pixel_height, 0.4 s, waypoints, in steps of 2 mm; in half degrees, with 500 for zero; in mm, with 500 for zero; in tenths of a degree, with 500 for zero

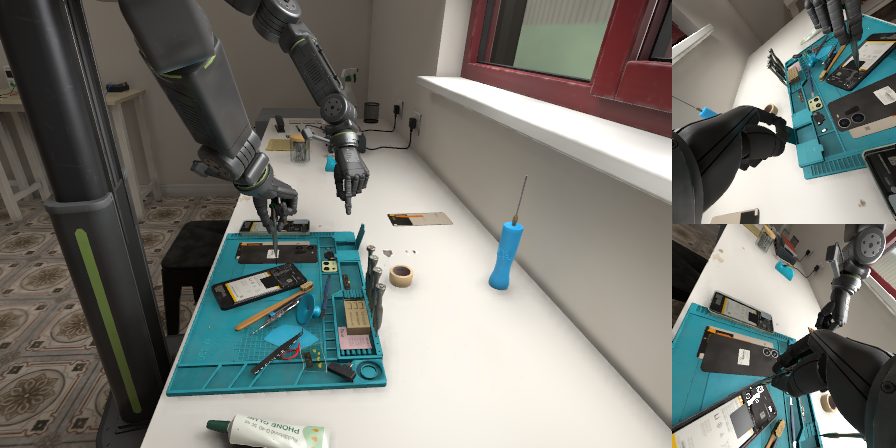R -110 325 628, 3 100 2, 47 -3 88, 2, tips 13 32 105, 20 46 105, 5 46 106, -8 34 52, -18 34 47. L 26 338 781, -6 100 -1, -38 -1 92, 0, tips 28 -65 79, 24 -89 104, 5 -33 54, -8 -32 49, -18 -31 46. Base. Camera 1180, 1 45 89, 100 -2 0

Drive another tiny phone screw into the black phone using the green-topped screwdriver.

R275225427501387501498t500505499i499497500m500498499r500500500l500500500 L343200421500500500500t500500500i500497498m500500500r500500500l500500500 B500500500
